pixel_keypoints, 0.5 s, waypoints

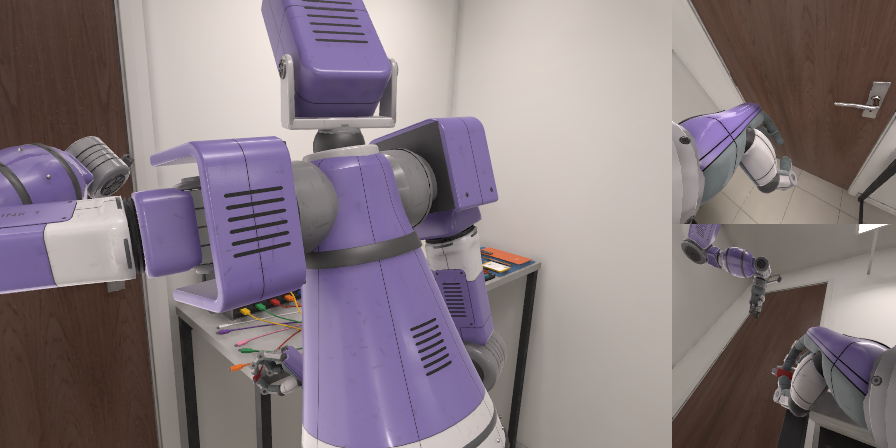R -171 310 1010, -97 23 9, -24 -96 -15, 0, tips 18 35 106, 20 57 108, 7 44 64, -10 43 60. L -441 66 842, 2 81 58, 100 3 -8, 12, tips 18 -28 106, 18 -66 108, 6 -44 74, -10 -40 66. Base. Camera 1428, 1 -96 -27

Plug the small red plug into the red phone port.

R464675492419726496414715498t500503499i499496498m500501498r500500496 L216469500252557500232556500t500500501i500500499m500500500r500500500 B500500500
